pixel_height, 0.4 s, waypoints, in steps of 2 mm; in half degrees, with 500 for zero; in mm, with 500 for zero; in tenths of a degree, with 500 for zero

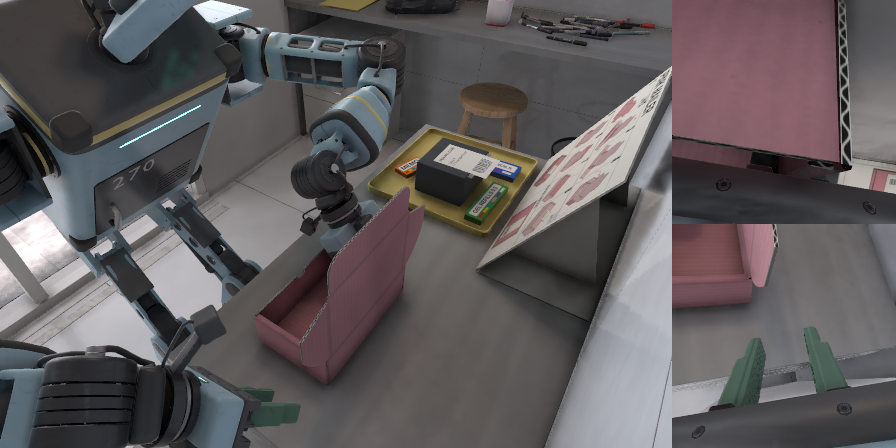R -90 491 238, 61 72 33, 74 -37 -56, 36. L 57 591 519, 50 79 -35, 60 -2 80, 9. Base. Camera 1372, -3 67 74, 100 4 0

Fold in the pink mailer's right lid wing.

R302405440542519510503 L383276387499500496491 B500500500
